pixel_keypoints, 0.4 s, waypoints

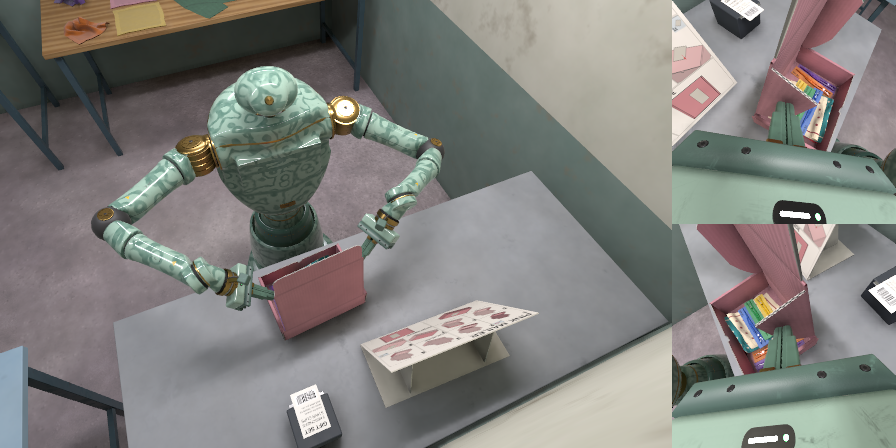R -183 198 1097, 73 34 59, 5 84 -54, 0. L 72 98 1163, -53 81 26, -72 -59 37, 0. Base. Camera 2039, 1 -55 -84

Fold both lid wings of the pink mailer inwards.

R393580530431590529430604525 L540494526514538527521546524 B500500500
